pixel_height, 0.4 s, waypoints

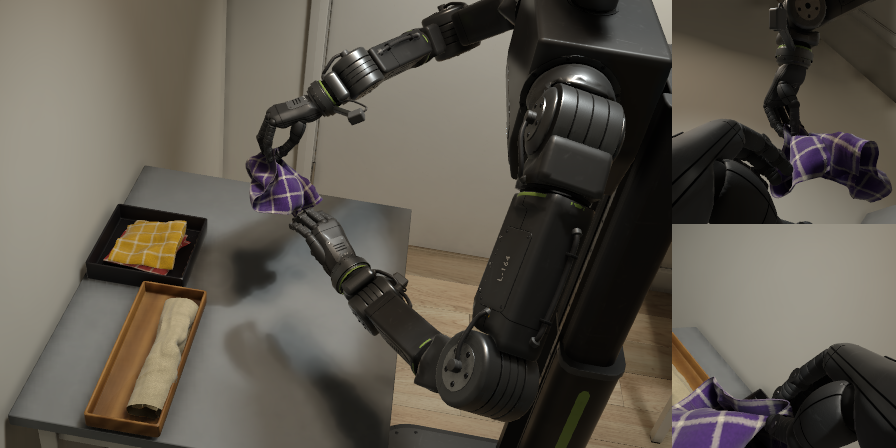R -20 828 1190, -24 95 -17, -94 -27 -20, 0, tips 14 36 103, 19 47 105, 4 44 104, -11 40 103, -23 43 92. L 55 896 1064, -46 57 68, 32 82 -47, 40, tips 12 -13 104, 18 -65 105, 3 -66 105, -11 -66 102, -23 -68 92. Base. Camera 1111, 7 63 77, 99 -11 0

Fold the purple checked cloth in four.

R271153284491500490500t501515493i498489496m499498499r500500500l500500500 L313232221505498505501t500500500i500500500m500500500r500499500l500499500 B499500500
